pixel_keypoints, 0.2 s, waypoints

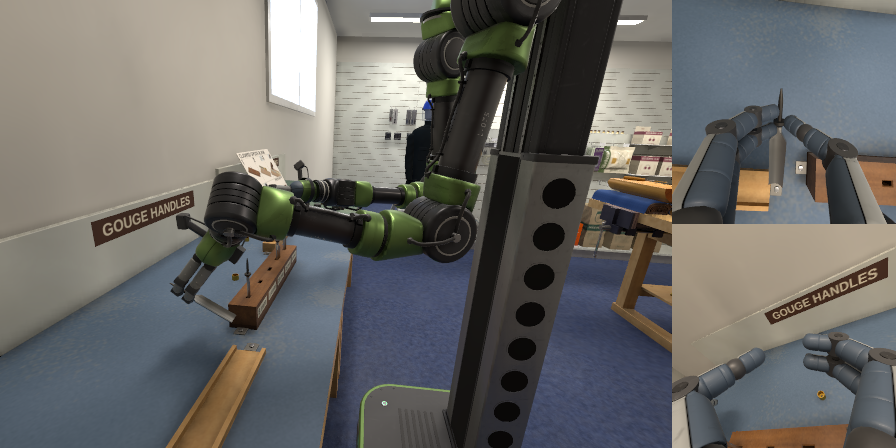R -203 -74 827, -100 9 -2, -1 8 100, 37, tips 0 -27 129, 12 26 130, -12 26 130. L -272 121 591, -59 75 28, 11 -27 96, 5, tips 0 8 145, 12 -13 147, -12 -13 147. Base. Camera 1185, 4 -96 -28

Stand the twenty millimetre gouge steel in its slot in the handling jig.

R450423530403430542410440529t500501500i500499500m500500500 L392512538354564528348570538t500490496i500511496m500510496 B500500500
